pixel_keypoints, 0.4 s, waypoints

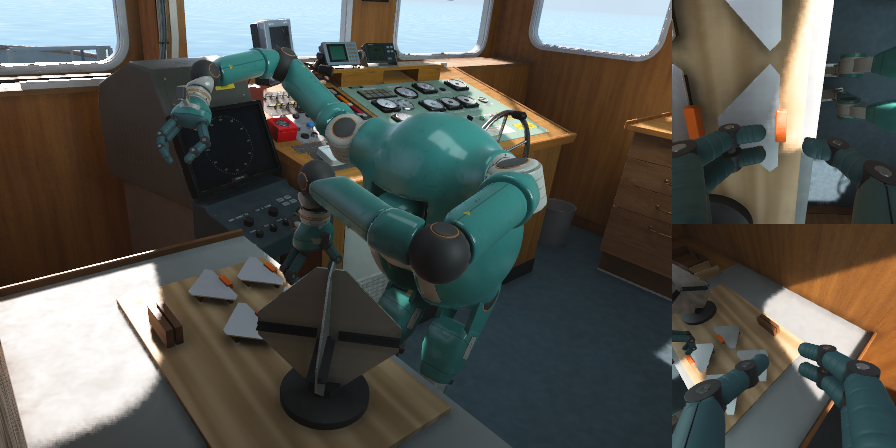R -346 -150 1103, -14 89 -44, -99 -10 10, 30, tips 0 -24 146, 12 23 146, -12 23 146. L -51 126 1054, -6 91 41, 80 -20 56, 33, tips 0 26 130, 12 -24 131, -12 -24 131. Base. Camera 625, 5 -91 -41

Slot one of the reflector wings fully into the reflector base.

R357333501353398501334395501t500500499i500500500m500500500 L478513500484586499466594502t500499500i500502500m500502500
